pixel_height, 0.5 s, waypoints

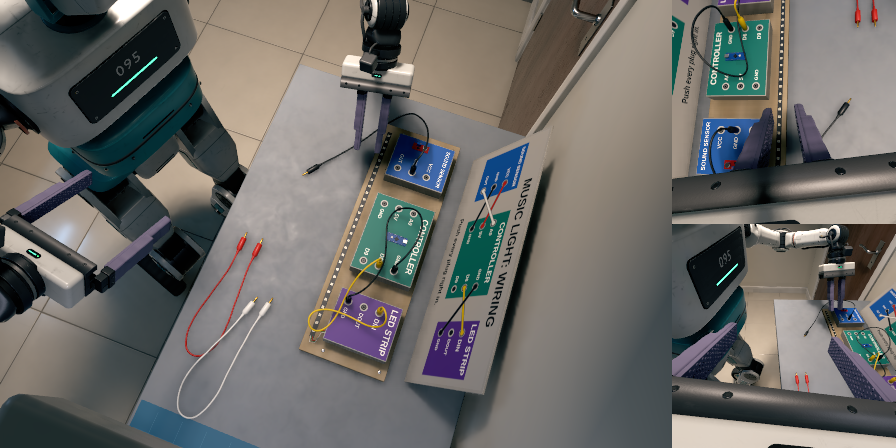R -295 714 297, 42 49 76, 86 4 -50, 128. L 80 944 526, -7 85 -53, -98 4 20, 30. Camera 1071, 2 94 35, 100 -2 0

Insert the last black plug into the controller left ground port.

R122203357 L339153094491568513500
